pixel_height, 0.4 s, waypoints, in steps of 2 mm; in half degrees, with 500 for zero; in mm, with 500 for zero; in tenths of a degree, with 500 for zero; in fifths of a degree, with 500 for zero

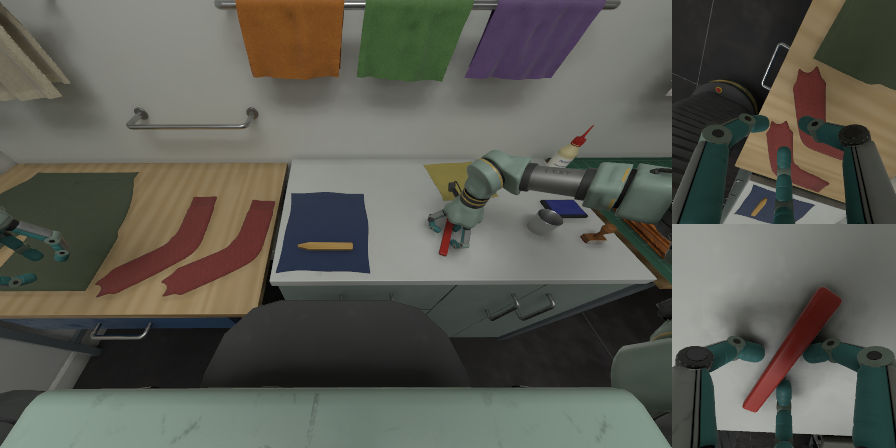R 338 552 391, 0 100 0, 90 0 -43, 46, tips 0 -31 132, 26 16 132, -26 15 132. L -547 368 200, 1 100 1, -85 0 53, 39, tips 0 27 147, 24 -14 147, -24 -14 147. Base. Head 0 52. Camera 970, 0 79 62, 100 0 0

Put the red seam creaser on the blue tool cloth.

R447235208500500500491t500504500i496497500m504498500 L038261301500500500501t500500500i500500500m500500500 B500500500
